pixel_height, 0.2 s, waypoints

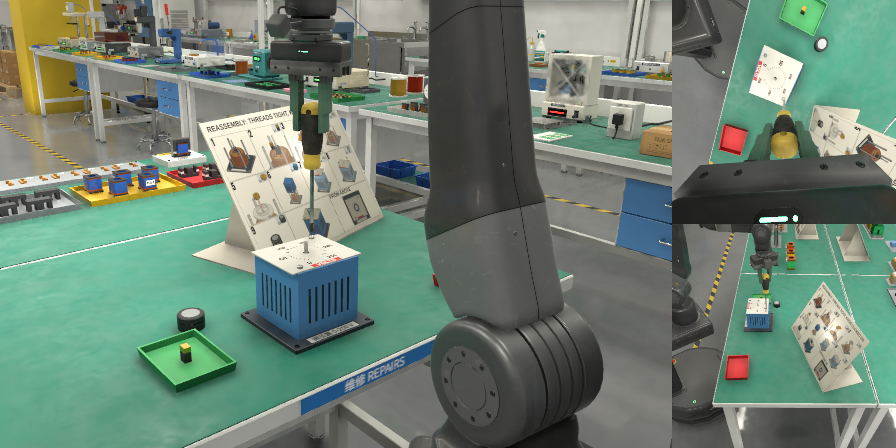R -37 170 965, 0 100 1, -92 -1 38, 31. Base. Camera 469, 0 32 95, 100 -1 0

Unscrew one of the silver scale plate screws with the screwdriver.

R310123299500552500491 B500500500
